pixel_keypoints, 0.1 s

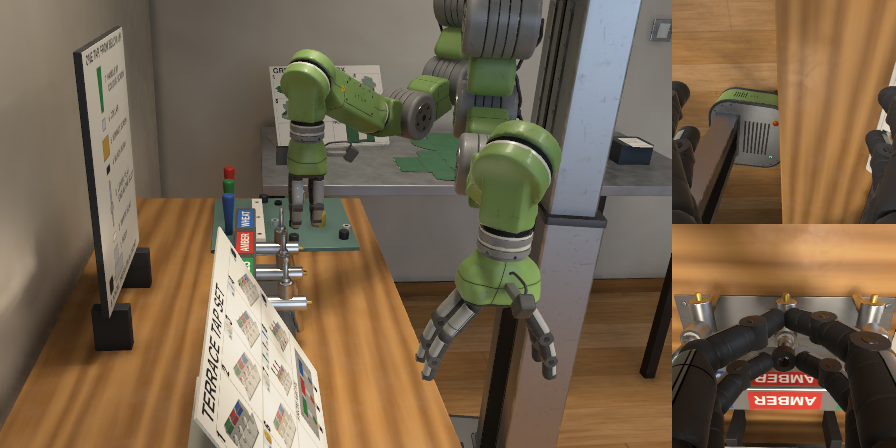R -56 -11 1188, -4 92 40, 15 40 -90, 0, tips 18 -6 146, 18 7 146, -18 16 146, -18 -16 146. L 183 168 802, -4 92 39, -100 -1 -8, 126, tips 18 74 147, 18 -74 147, -18 -74 147, -18 74 147. Base. Camera 648, 4 -92 -39

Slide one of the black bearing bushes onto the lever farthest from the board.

R467398445464494448466502443t500502499i500497499m500496499r500504499 L661572500589703500705702500 B500500500
